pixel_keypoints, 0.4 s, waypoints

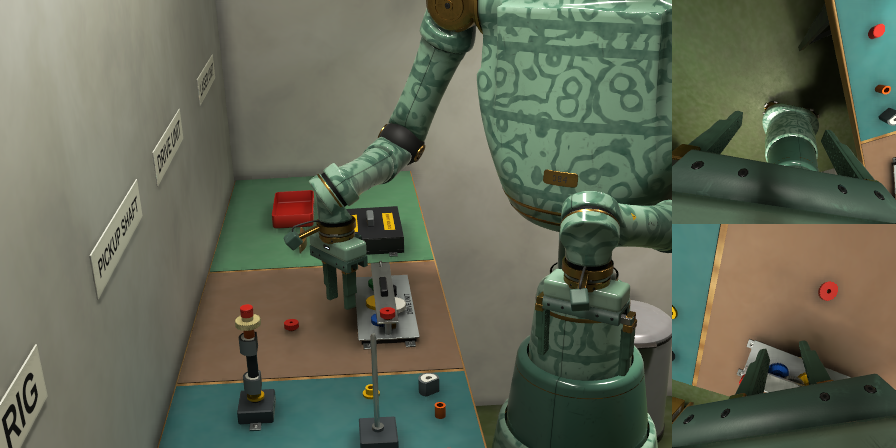R 9 133 1609, 6 93 37, -61 -26 75, 42. L 361 192 1291, 6 92 38, -82 -17 54, 110. Base. Camera 808, -6 -92 -38

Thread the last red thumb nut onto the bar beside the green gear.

R471524514492612527459614500 L748584500 B500500500
